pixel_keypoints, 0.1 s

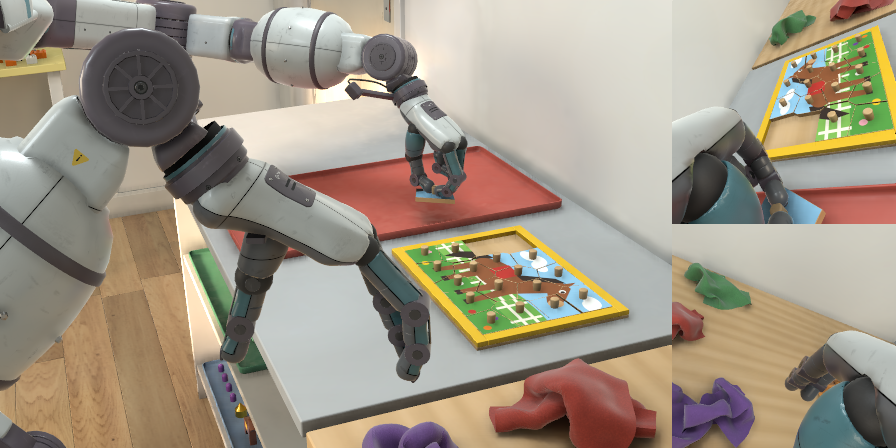R -13 99 741, 4 91 41, 99 1 -13, 119, tips 21 -14 152, 30 130 154, 6 130 155. L 175 -52 1581, 5 94 35, -72 -20 66, 0, tips 24 -43 133, 27 -69 135, 9 -56 79. Base. Camera 654, -4 -91 -41

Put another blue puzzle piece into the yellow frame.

R475478500 L601356492597456493610459492t502491496i502509495m500500500
